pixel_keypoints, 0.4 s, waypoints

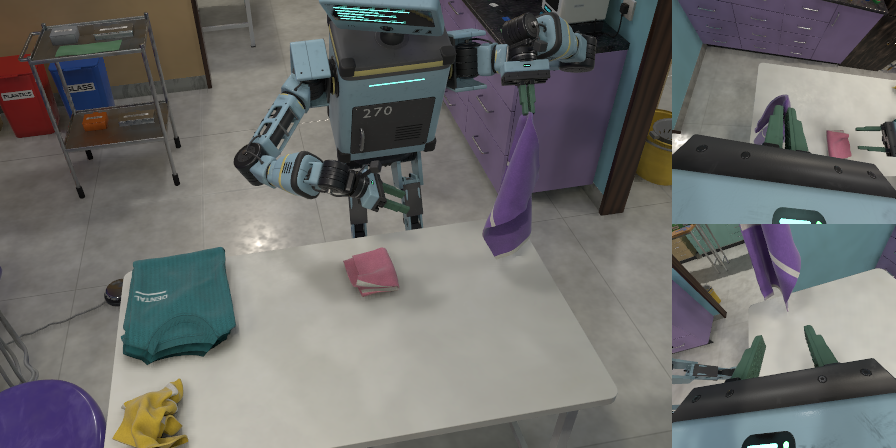R 177 -60 1744, 88 29 37, 10 65 -75, 55. L 481 -285 1627, 6 99 -12, -100 6 1, 5. Base. Camera 2172, -5 -76 -65

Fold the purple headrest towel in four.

R526444500562452500567478500 L686260500683329500696328500
